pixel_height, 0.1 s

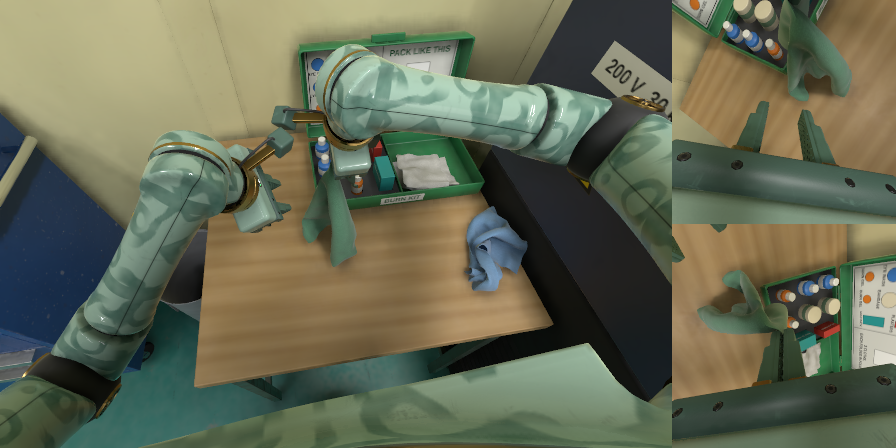R 5 374 386, -9 89 46, -15 -46 87, 2. L -98 402 325, 25 81 53, 41 41 -82, 35. Base. Head -11 56. Camera 617, 0 83 56, 100 0 0

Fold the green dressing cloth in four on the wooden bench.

R332152257503510504502 L266199220502499499500 E500500
